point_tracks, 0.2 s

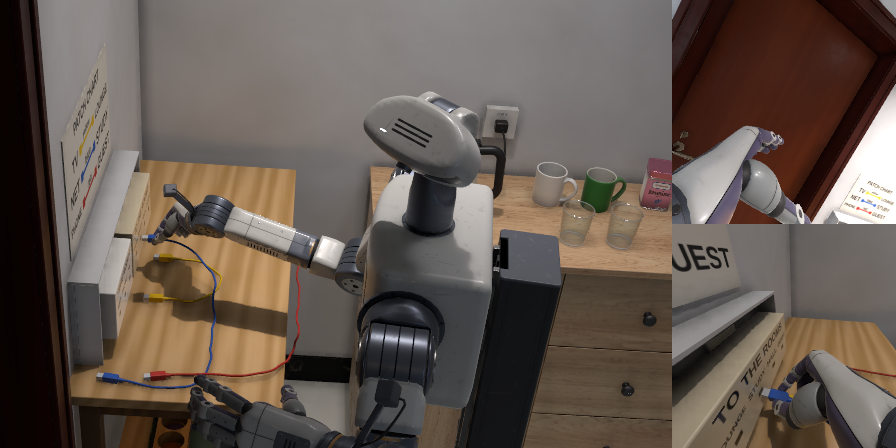R -393 28 2304, -70 58 43, 2 -58 81, 2, tips 15 35 124, 16 59 125, 7 45 63, -10 43 56, -22 41 51. L -111 203 1281, -43 -32 85, 86 14 49, 96, tips 15 12 123, 21 -106 124, 4 -106 125, -13 -107 122, -28 -104 102. Camera 1421, 8 -83 -55
0: (191.4, 203.8, 2.253)
1: (155.9, 238.7, 2.295)
2: (157.5, 232.7, 2.313)
3: (0.015, 0.035, 0.124)
4: (0.016, 0.059, 0.125)
5: (0.007, 0.045, 0.063)
6: (-0.010, 0.043, 0.056)
7: (-0.022, 0.041, 0.051)
10: (282.4, 436.7, 1.180)
11: (286.2, 391.4, 1.310)
12: (200.6, 386.0, 1.253)
13: (0.015, 0.012, 0.123)
14: (0.021, -0.106, 0.124)
15: (0.004, -0.106, 0.125)
16: (-0.013, -0.107, 0.122)
17: (-0.028, -0.104, 0.102)

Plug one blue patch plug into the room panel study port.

0: (189.5, 203.6, 2.253)
1: (154.0, 238.2, 2.296)
2: (155.5, 232.8, 2.313)
3: (0.017, 0.052, 0.118)
4: (0.019, 0.043, 0.119)
5: (0.006, 0.045, 0.063)
6: (-0.010, 0.044, 0.055)
7: (-0.021, 0.041, 0.051)
10: (282.8, 436.6, 1.180)
11: (286.5, 391.3, 1.310)
12: (200.9, 385.9, 1.253)
